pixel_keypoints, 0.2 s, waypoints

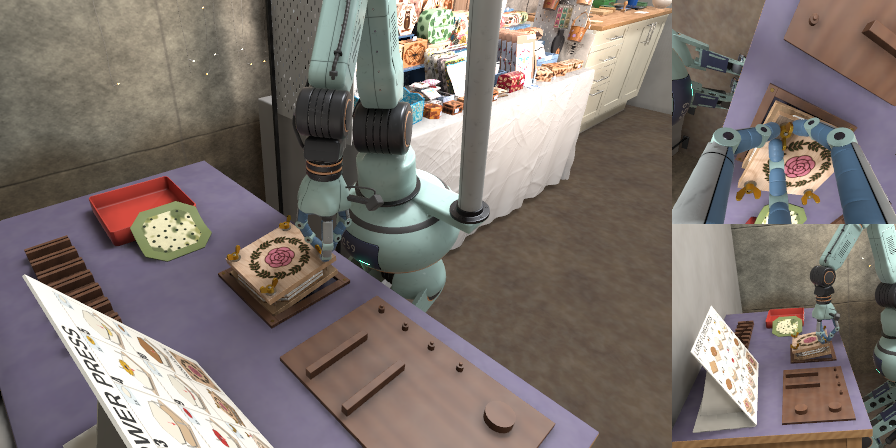R -22 44 802, -2 85 53, -78 32 -53, 17, tips 0 -14 145, 16 9 147, -17 -1 145. Base. Camera 560, 1 -84 -54

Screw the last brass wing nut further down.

R482450489487529496479546485t500496502i499500500m506510500
